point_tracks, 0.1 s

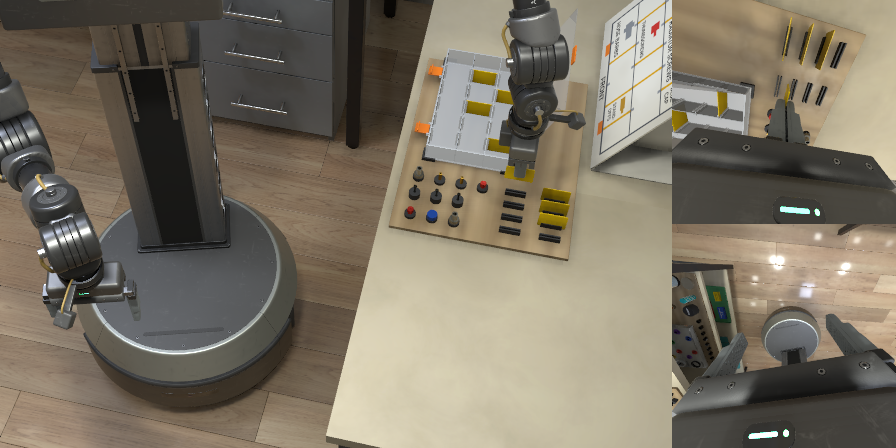R -382 146 1600, -1 57 82, -100 6 -5, 110. L 341 -101 1841, 5 58 81, -22 80 -55, 1. Base. Camera 1554, 1 -57 -82
0: (82.2, 274.2, 1.501)
1: (138.1, 310.9, 1.603)
2: (56.6, 316.4, 1.596)
10: (526.2, 125.9, 1.743)
11: (518.7, 172.8, 1.835)
12: (520.1, 164.2, 1.847)
base: (0.000, 0.000, 0.000)

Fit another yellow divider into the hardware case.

0: (82.2, 274.3, 1.501)
1: (138.0, 311.0, 1.603)
2: (56.5, 316.5, 1.596)
10: (510.3, 104.7, 1.771)
11: (503.4, 152.0, 1.864)
12: (504.8, 143.9, 1.875)
